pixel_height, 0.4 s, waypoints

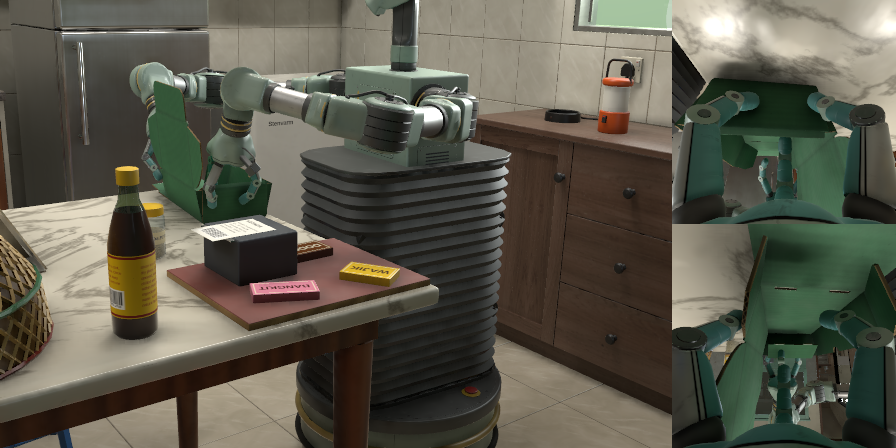R -341 379 1772, 38 74 -55, 92 -34 18, 88, tips 0 -53 147, 44 25 147, -45 26 146. L -220 396 1586, -20 93 30, -45 18 -88, 64, tips 0 38 147, 34 -20 146, -38 -20 147. Base. Camera 453, 1 27 96, 100 -2 0

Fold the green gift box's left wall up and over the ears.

R180166072500500500499t500501500i500500500m500500500 L223194057500500500497i500500500m505501499 B500500500
